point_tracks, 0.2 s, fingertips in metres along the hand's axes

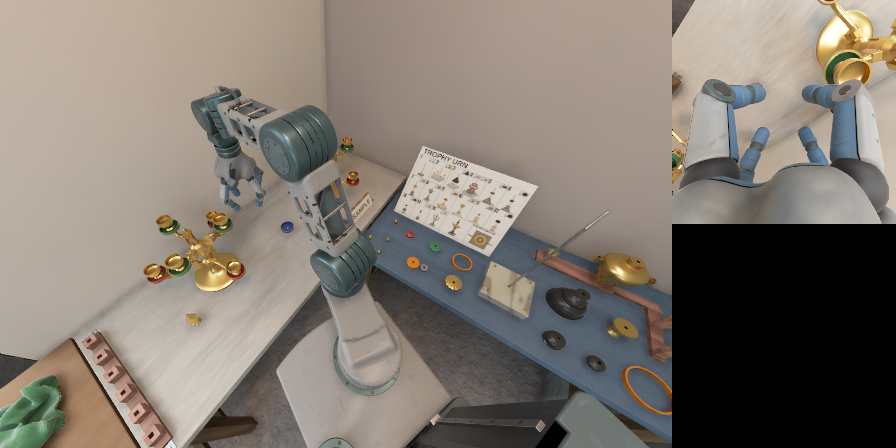R -276 -84 731, -1 64 77, -87 -39 31, 70, tips 0 -45 157, 44 0 157, 0 44 158, -44 0 157. Base. Head -33 51. Camera 1549, 0 -63 -77
0: (233.7, 163.8, 0.638)
1: (257.1, 201.2, 0.717)
2: (235.3, 191.0, 0.744)
3 thumb: (0.000, -0.045, 0.157)
4 index: (0.044, 0.000, 0.157)
5 middle: (0.000, 0.044, 0.158)
6 ring: (-0.044, 0.000, 0.157)
base: (0.000, 0.000, 0.000)
head: (-0.573, 0.885)

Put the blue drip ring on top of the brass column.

0: (254.1, 167.3, 0.695)
1: (274.1, 201.5, 0.773)
2: (253.2, 192.0, 0.801)
4 index: (0.045, 0.000, 0.157)
5 middle: (0.000, 0.045, 0.158)
6 ring: (-0.045, 0.000, 0.157)
head: (-0.572, 0.885)
